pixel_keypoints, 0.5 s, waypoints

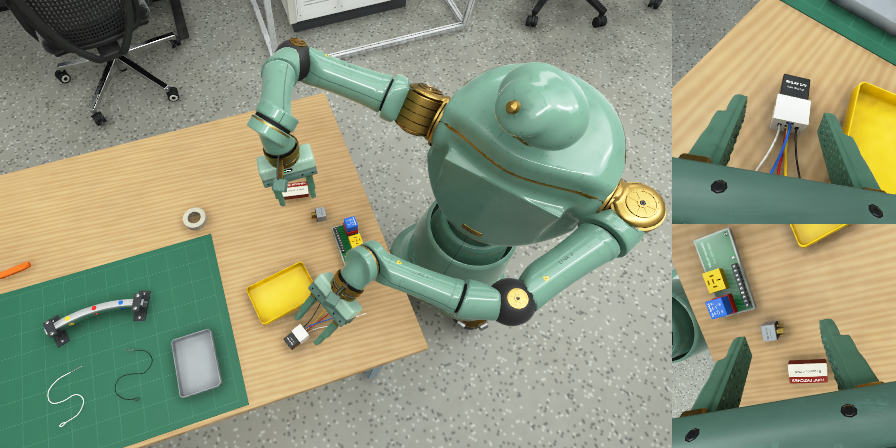R -86 -62 965, 14 58 81, -96 27 -3, 58. L -58 229 979, -59 73 36, -64 -69 35, 60. Camera 1035, -1 -43 -90

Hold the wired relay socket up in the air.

R448399500 L498606530457640528476676531
